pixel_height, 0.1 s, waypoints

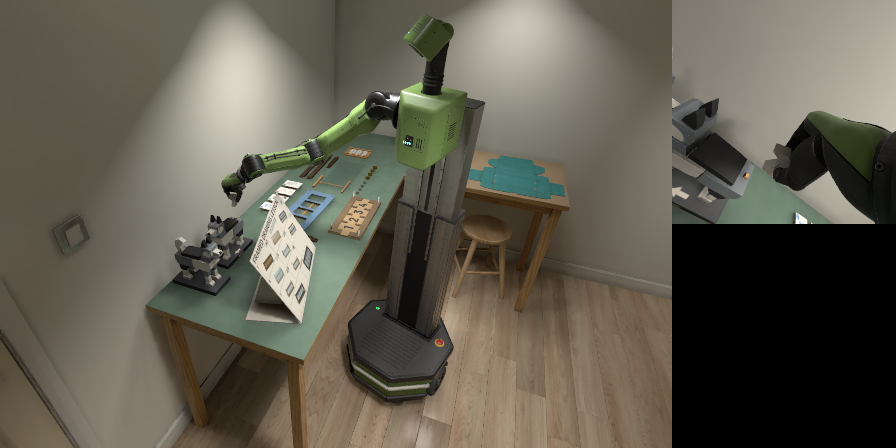R -389 847 1397, -2 97 24, -92 -11 38, 4, tips 15 33 124, 16 59 125, 7 45 62, -10 43 56. Base. Camera 1072, 1 57 82, 100 -2 0

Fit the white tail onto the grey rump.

R233199216500500500496t501511496i502489496r500499501 B500500500
